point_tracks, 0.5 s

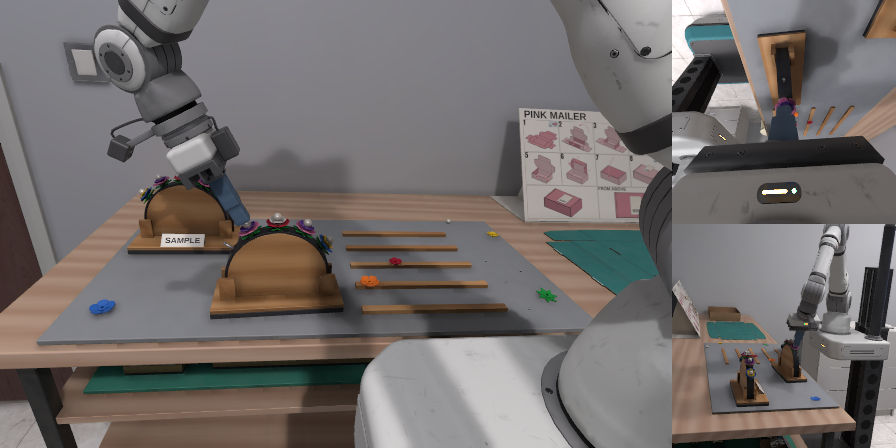R -136 -13 520, 40 81 44, -16 -41 90, 0. Base. Camera 367, 5 -91 -41
0: (190.3, 136.4, 0.467)
1: (238.2, 216.7, 0.511)
2: (239.2, 211.1, 0.529)
base: (0.000, 0.000, 0.000)

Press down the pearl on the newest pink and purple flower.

0: (197.5, 148.2, 0.475)
1: (244.1, 226.4, 0.518)
2: (245.0, 220.6, 0.536)
